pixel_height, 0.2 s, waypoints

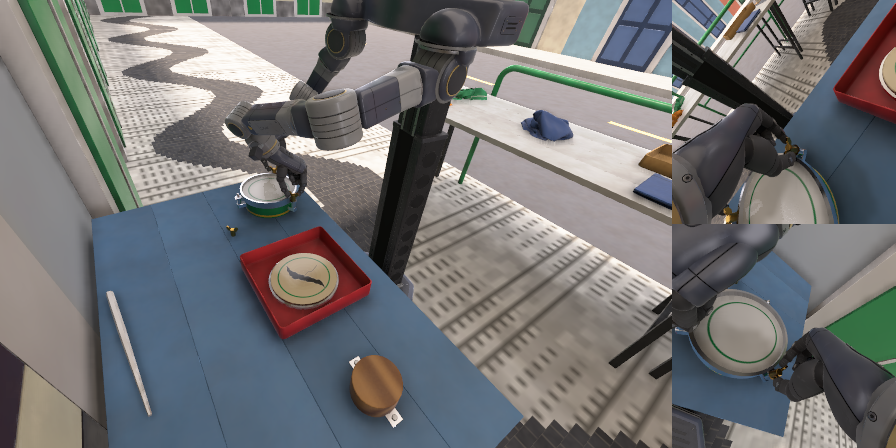R -170 497 879, 0 100 -1, -87 0 -49, 8, tips 14 31 124, 15 63 125, 7 44 73, -10 40 64, -21 40 58. L -91 497 736, 1 100 0, -99 1 -17, 7, tips 15 -31 124, 15 -62 126, 6 -44 74, -10 -40 66, -22 -39 59. Base. Camera 577, 4 64 77, 100 -7 0

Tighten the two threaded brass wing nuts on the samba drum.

R273166080501501500499t501501500i500499500m500500500r500500500l500500500 L292191080500499500498t499498500i500501499m500500500r500500501l500500500 B500500500
